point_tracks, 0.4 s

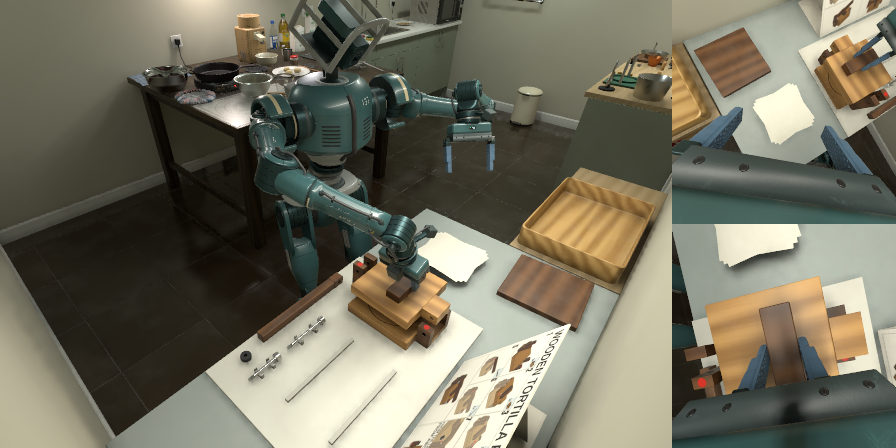R 178 142 982, 22 59 78, 73 43 -53, 40. L 377 -159 1109, 5 99 11, -99 6 -9, 110. Base. Camera 824, 1 -81 -59
0: (401.7, 254.7, 0.889)
1: (396.5, 274.0, 0.998)
2: (416.2, 286.0, 0.966)
10: (467.7, 123.4, 1.096)
11: (446.1, 167.8, 1.103)
12: (490.4, 165.6, 1.115)
base: (0.000, 0.000, 0.000)

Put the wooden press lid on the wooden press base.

0: (400.3, 260.9, 0.901)
1: (396.9, 280.3, 1.007)
2: (413.0, 290.3, 0.981)
10: (467.5, 123.2, 1.097)
11: (445.9, 167.6, 1.104)
12: (490.2, 165.4, 1.115)
